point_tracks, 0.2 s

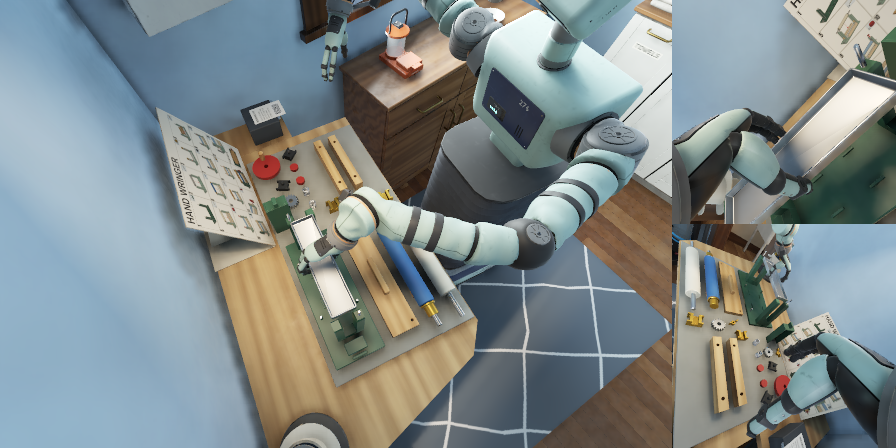R 3 -424 844, 5 45 89, -43 81 -39, 81, tips 13 -10 103, 18 89 104, 3 90 105. L -36 86 721, 4 46 89, 91 -38 16, 55, tips 13 -4 104, 18 -72 105, 3 -72 105. Base. Camera 875, -6 -45 -89
0: (333.7, 18.7, 0.738)
1: (344.1, 53.5, 0.864)
2: (327.9, 76.7, 0.825)
3: (0.013, -0.010, 0.103)
4: (0.018, 0.089, 0.104)
5: (0.003, 0.090, 0.105)
10: (314.0, 238.8, 0.615)
11: (334.2, 254.1, 0.727)
12: (304.2, 267.3, 0.715)
13: (0.013, -0.004, 0.104)
14: (0.018, -0.072, 0.105)
15: (0.003, -0.072, 0.105)
base: (0.000, 0.000, 0.000)

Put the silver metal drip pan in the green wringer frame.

0: (333.7, 18.7, 0.738)
1: (344.2, 53.5, 0.864)
2: (328.0, 76.7, 0.825)
10: (314.6, 241.1, 0.625)
11: (331.7, 256.9, 0.736)
12: (307.9, 267.3, 0.727)
13: (0.014, -0.024, 0.103)
14: (0.017, -0.059, 0.104)
15: (0.004, -0.065, 0.104)
